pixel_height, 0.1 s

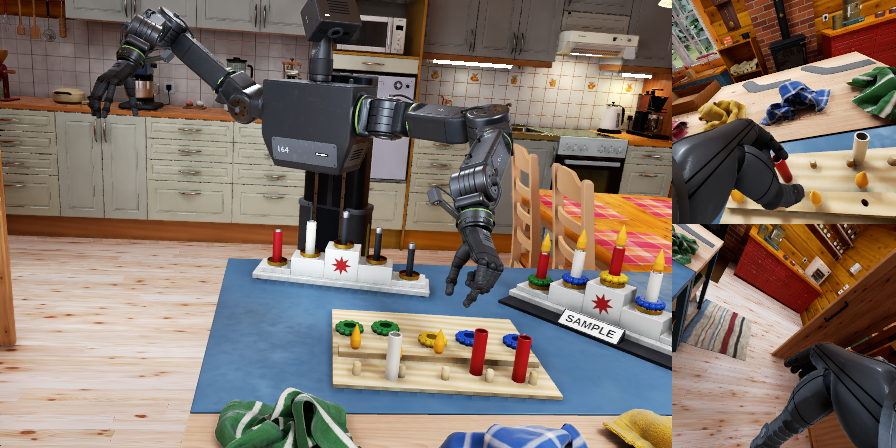R -481 144 1354, 0 100 0, -42 0 -91, 81, tips 13 -10 103, 18 89 104, 3 90 105, -11 90 102, -24 88 86. L 227 354 903, -36 92 -17, -44 -1 90, 21, tips 12 -16 104, 13 -63 106, 5 -37 62, -9 -34 55, -18 -33 50. Base. Camera 480, 2 26 96, 100 -7 0

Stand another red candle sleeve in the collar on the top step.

R118111337 L480311113498490499499t500500500i501500500m500500500r500500499l501500499 B500500500
